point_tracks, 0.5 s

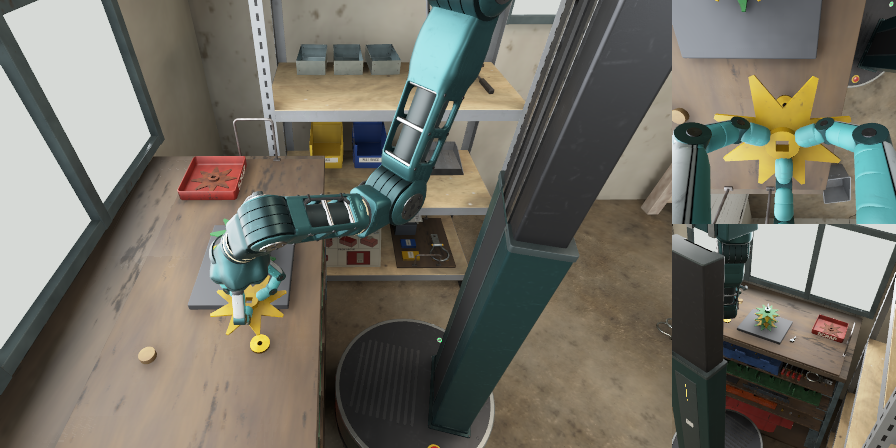R -157 147 696, 0 74 67, 87 33 -36, 28, tips 0 -24 135, 19 11 135, -19 11 136. Base. Camera 1518, 0 -74 -67
0: (238.4, 258.8, 0.615)
1: (239.1, 297.9, 0.704)
2: (260.0, 308.6, 0.687)
3: (0.000, -0.024, 0.135)
4: (0.019, 0.011, 0.135)
5: (-0.019, 0.011, 0.136)
base: (0.000, 0.000, 0.000)

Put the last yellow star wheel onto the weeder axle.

0: (227.3, 196.4, 0.664)
1: (232.3, 241.7, 0.750)
2: (245.8, 247.6, 0.738)
3: (0.000, -0.011, 0.127)
4: (0.000, 0.000, 0.121)
5: (0.000, 0.000, 0.121)
